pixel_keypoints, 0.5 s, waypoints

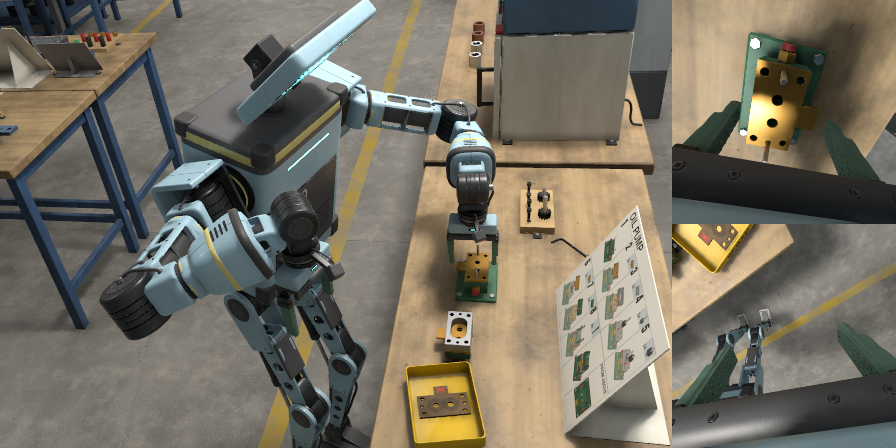R -47 155 1285, 11 80 59, -52 55 -65, 110. L 337 84 1714, 12 80 59, -97 -3 23, 91. Base. Camera 1196, -11 -80 -59

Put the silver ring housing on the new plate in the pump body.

R465549500492591500455658500 L630490461606549463654553463 B500500500
